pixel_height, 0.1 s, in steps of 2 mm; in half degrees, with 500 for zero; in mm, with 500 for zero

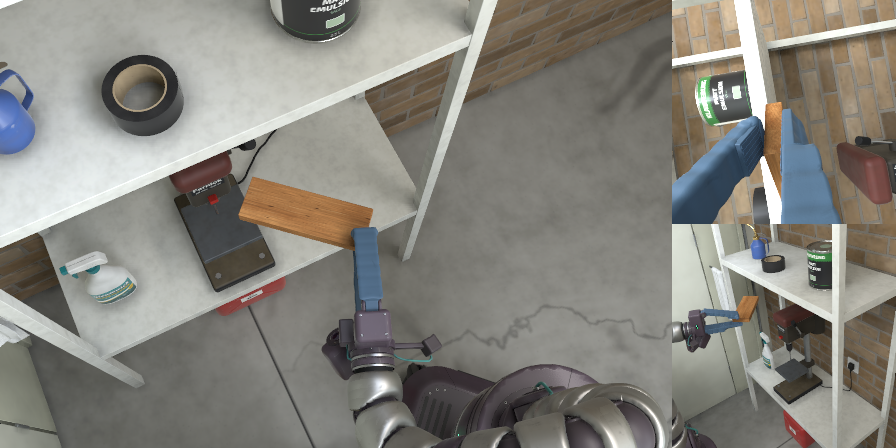R 52 1106 376, -5 4 100, 0 100 -4, 18. Camera 2319, 1 94 34, 100 -1 0

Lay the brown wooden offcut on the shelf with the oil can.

R378216632503500501482
